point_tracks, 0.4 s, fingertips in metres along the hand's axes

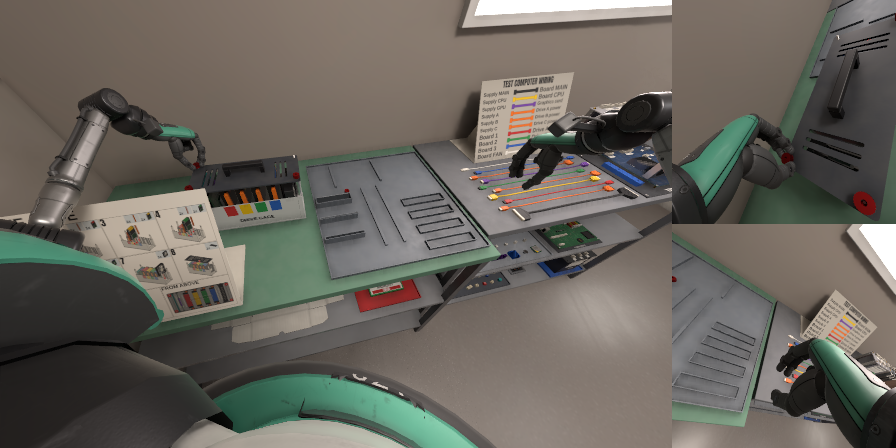R 436 -107 523, 2 65 76, 2 -76 65, 28, tips 15 25 124, 24 68 125, 7 68 125, -10 40 66, -21 39 60. L -411 -178 659, -2 64 77, -47 67 -57, 9, tips 15 -31 124, 24 -55 125, 7 -57 126, -9 -40 59, -21 -40 53. Base. Head 17 49. Camera 571, -1 -64 -77
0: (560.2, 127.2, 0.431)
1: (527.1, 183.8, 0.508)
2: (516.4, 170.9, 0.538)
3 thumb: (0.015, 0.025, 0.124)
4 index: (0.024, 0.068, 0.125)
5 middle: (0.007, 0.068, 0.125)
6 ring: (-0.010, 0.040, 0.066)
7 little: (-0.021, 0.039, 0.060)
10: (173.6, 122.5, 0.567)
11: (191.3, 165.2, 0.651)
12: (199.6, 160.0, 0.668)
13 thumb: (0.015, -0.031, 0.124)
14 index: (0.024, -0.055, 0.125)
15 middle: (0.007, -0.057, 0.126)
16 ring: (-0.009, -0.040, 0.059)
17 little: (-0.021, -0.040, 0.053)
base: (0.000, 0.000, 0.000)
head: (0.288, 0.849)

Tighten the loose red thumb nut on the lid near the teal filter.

0: (560.6, 127.3, 0.431)
1: (527.3, 183.9, 0.507)
2: (516.7, 171.1, 0.538)
4 index: (0.024, 0.067, 0.125)
5 middle: (0.007, 0.068, 0.126)
7 little: (-0.021, 0.039, 0.059)
10: (172.9, 122.3, 0.567)
11: (189.4, 164.5, 0.653)
12: (201.7, 160.6, 0.665)
13 thumb: (0.015, -0.030, 0.124)
14 index: (0.024, -0.058, 0.125)
15 middle: (0.006, -0.061, 0.126)
16 ring: (-0.009, -0.040, 0.061)
17 little: (-0.021, -0.040, 0.055)
base: (0.000, 0.000, 0.001)
head: (0.287, 0.847)
